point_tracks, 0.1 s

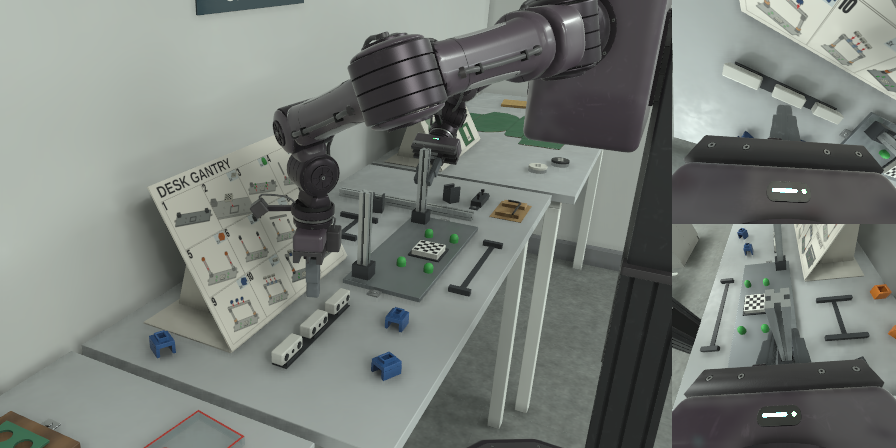R 209 -107 1559, -39 80 -45, -89 -20 42, 19. L -38 109 1098, -1 92 39, 13 -38 91, 0. Base. Camera 1399, 2 -92 -39
0: (438.6, 140.3, 1.613)
1: (430.5, 179.3, 1.551)
2: (414.8, 176.6, 1.567)
10: (312.0, 222.0, 1.052)
11: (313.1, 285.0, 1.108)
12: (311.2, 290.7, 1.089)
base: (0.000, 0.000, 0.000)

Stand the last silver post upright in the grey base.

0: (438.9, 142.2, 1.614)
1: (426.8, 180.5, 1.555)
2: (418.9, 179.1, 1.564)
10: (312.6, 221.8, 1.051)
11: (313.6, 284.9, 1.107)
12: (311.7, 290.5, 1.089)
